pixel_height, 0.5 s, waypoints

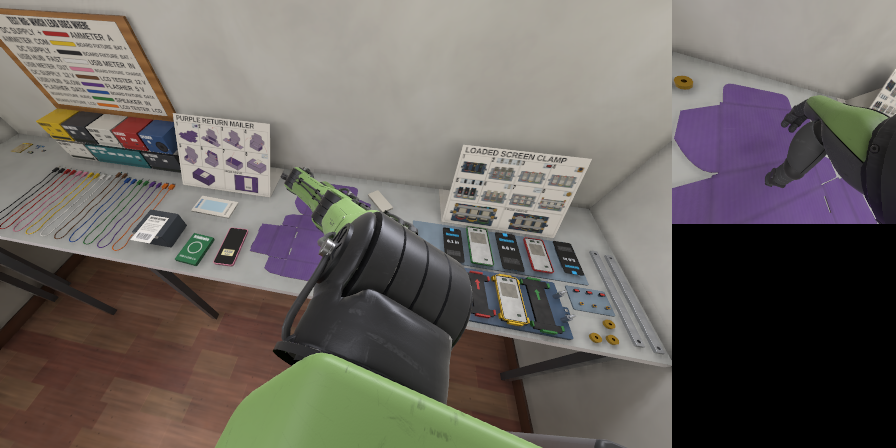R -52 734 662, 0 100 0, 73 0 69, 78, tips 15 0 125, 24 93 126, 6 93 126, -10 40 66. Base. Head -68 53. Camera 811, 0 79 61, 100 0 0

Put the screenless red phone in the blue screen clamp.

R322203074500500499499t500501500i500500500m500499500r500500500 B465499514 E501500
